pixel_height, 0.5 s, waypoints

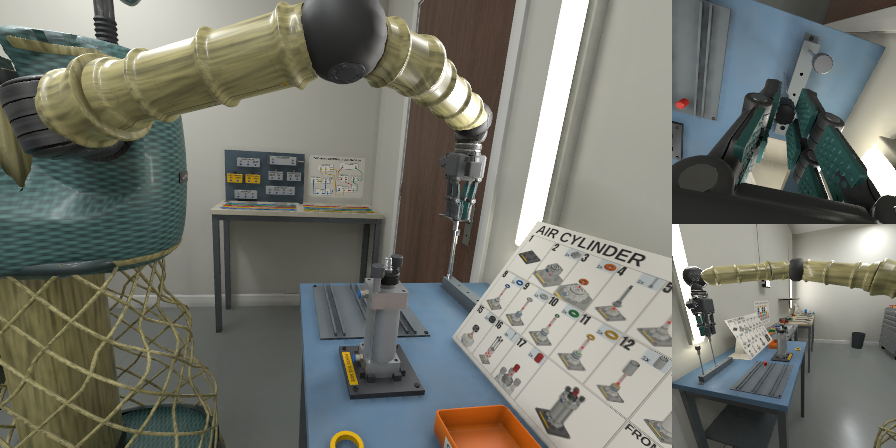R 329 130 793, -1 100 0, 99 1 14, 17. Base. Camera 376, 1 22 97, 100 -6 0

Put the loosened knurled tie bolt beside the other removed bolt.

R458211244500500500493 B500500500
